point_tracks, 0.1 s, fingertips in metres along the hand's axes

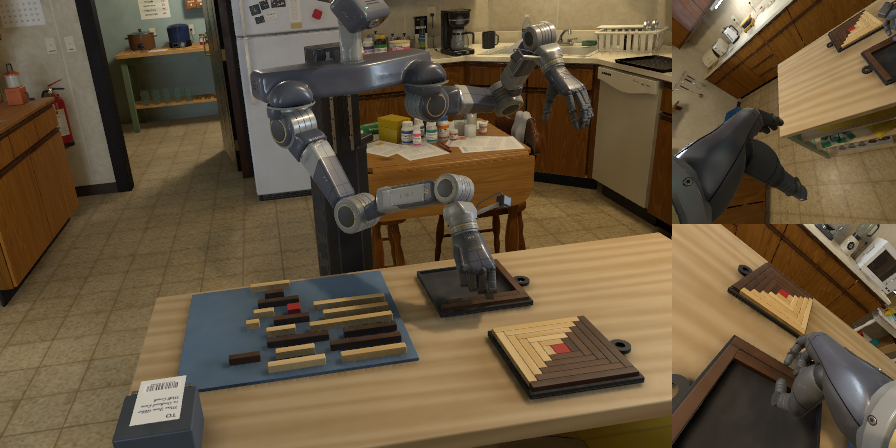R 318 152 1321, 15 91 39, 12 37 -92, 12, tips 17 28 107, 18 67 108, 7 44 68, -10 41 60, -22 41 55. L 598 -275 1629, 7 92 38, -42 -32 85, 96, tips 15 12 123, 21 -106 124, 4 -106 125, -13 -107 122, -28 -104 102. Base. Camera 696, -8 -92 -38
0: (479.4, 243.5, 1.274)
1: (480.2, 289.9, 1.335)
2: (485.3, 297.0, 1.306)
3 thumb: (0.017, 0.028, 0.107)
4 index: (0.018, 0.067, 0.108)
5 middle: (0.007, 0.044, 0.068)
6 ring: (-0.010, 0.041, 0.060)
7 little: (-0.022, 0.041, 0.055)
10: (563.3, 73.6, 1.583)
11: (544.7, 115.7, 1.678)
12: (576.7, 123.4, 1.580)
13 thumb: (0.015, 0.012, 0.123)
14 index: (0.021, -0.106, 0.124)
15 middle: (0.004, -0.106, 0.125)
16 ring: (-0.013, -0.107, 0.122)
17 little: (-0.028, -0.104, 0.102)
base: (0.000, 0.000, 0.000)

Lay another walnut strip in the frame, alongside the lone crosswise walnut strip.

0: (465.7, 243.8, 1.258)
1: (467.3, 290.9, 1.319)
2: (471.9, 297.8, 1.290)
4 index: (0.018, 0.066, 0.108)
5 middle: (0.007, 0.044, 0.073)
6 ring: (-0.010, 0.041, 0.063)
7 little: (-0.021, 0.039, 0.058)
10: (563.2, 73.6, 1.583)
11: (544.6, 115.7, 1.678)
12: (576.6, 123.3, 1.580)
